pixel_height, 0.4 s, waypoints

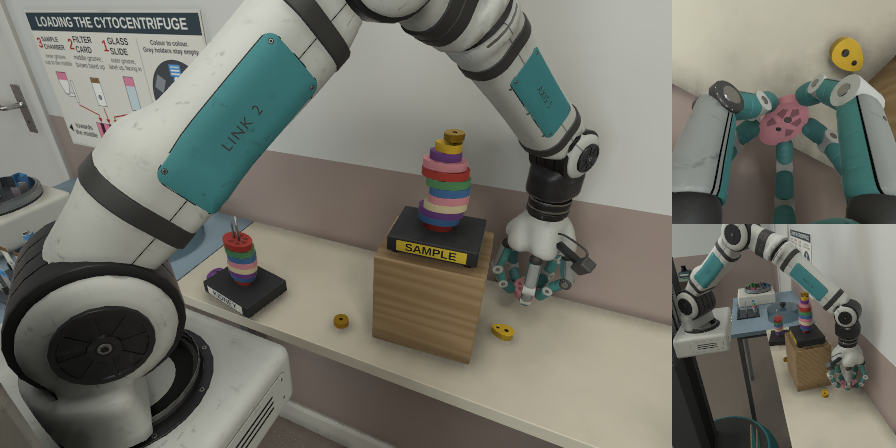R 318 467 551, 1 100 1, -72 0 70, 38, tips 0 -22 146, 29 -10 146, 14 21 146, -19 27 146, -29 -11 146. Camera 523, -2 51 86, 100 3 0

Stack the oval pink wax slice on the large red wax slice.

R575261169501458500485t500508497i489504496m494487494r506489495l512508494
